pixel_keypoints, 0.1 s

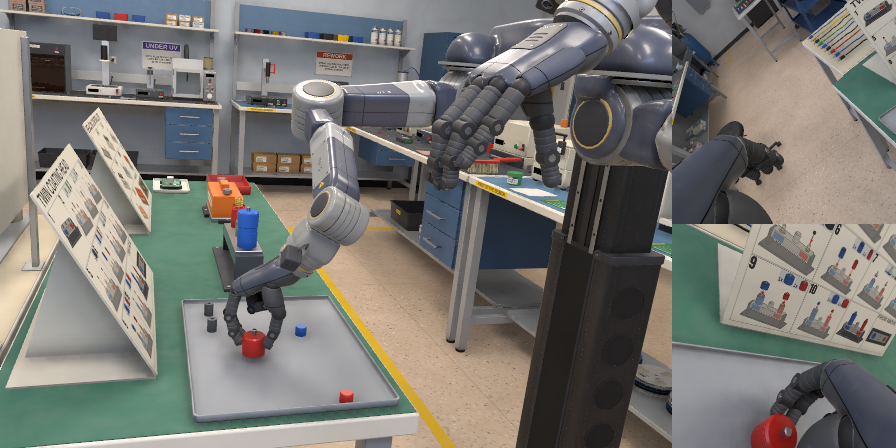R -125 174 934, -8 96 26, -94 -16 29, 29, tips 15 24 124, 24 68 125, 7 68 125, -10 41 56, -22 41 51. L 147 -46 558, -8 96 26, 96 0 28, 96, tips 15 12 123, 21 -106 124, 4 -106 125, -13 -107 122, -28 -104 102. Base. Camera 1314, 8 -96 -26

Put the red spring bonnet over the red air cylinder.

R422530498429644502409638494t501513497i499494499m500493498r500502499l500501500 L678221500712427500601422500 B500500500
